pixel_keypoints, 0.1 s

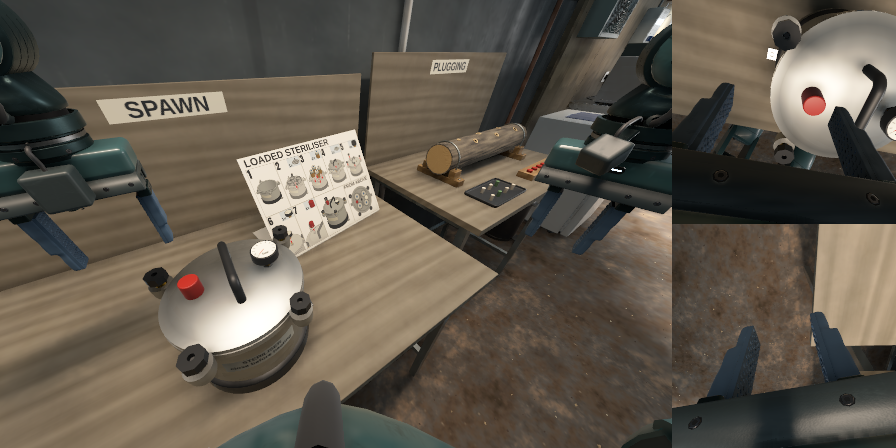R 314 16 319, 0 80 60, -71 -43 57, 44. L -271 26 286, -1 79 61, 84 -32 43, 80. Base. Camera 475, 0 -80 -61

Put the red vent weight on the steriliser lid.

R782390501 L178371465310499477201543464 B500500500
